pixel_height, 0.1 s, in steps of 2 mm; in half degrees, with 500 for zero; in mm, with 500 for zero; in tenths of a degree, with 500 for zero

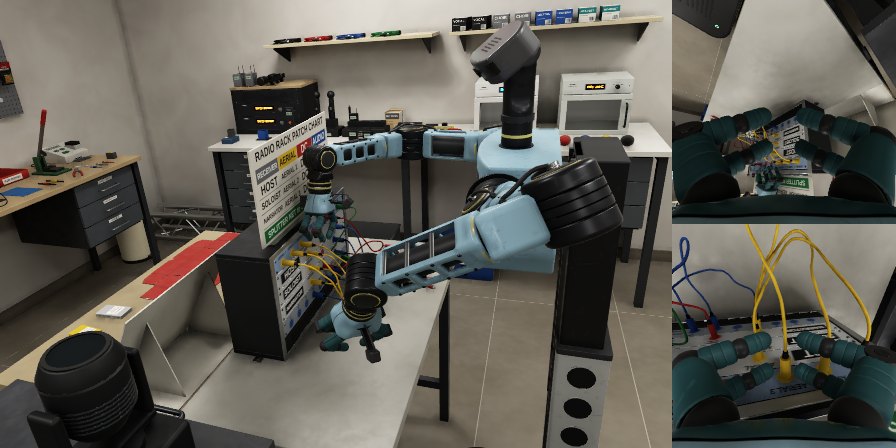R -90 547 1201, -9 98 -17, -35 -19 -92, 21, tips 19 -18 109, 19 19 109, -19 18 109, -19 -18 109. L -21 562 789, -16 84 52, -96 0 -29, 21, tips 19 18 109, 19 -19 109, -19 -19 109, -19 19 109. Base. Camera 1607, -3 38 92, 100 8 0

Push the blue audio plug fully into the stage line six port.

R334234537509504504500t500500500i500501499m500500500r500500500 L349338522500500500499t500500500i500500500m500501500r500500500 B500500500
